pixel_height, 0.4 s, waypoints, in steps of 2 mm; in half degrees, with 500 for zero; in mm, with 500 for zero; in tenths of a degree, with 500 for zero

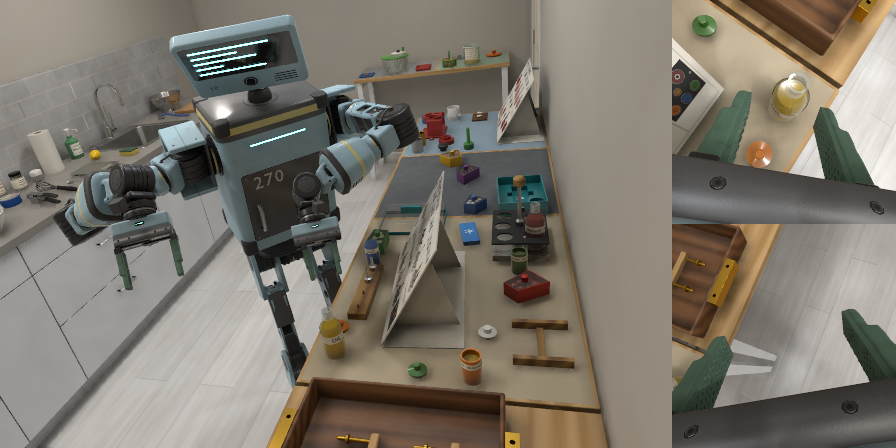R -451 482 844, 16 77 -62, -96 -1 -27, 90. L -136 626 996, 10 73 -68, -99 1 -13, 52. Base. Camera 1682, -8 45 89, 98 17 0

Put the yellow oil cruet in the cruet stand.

R153276600500500500500 L322291510500503500500 B500500500
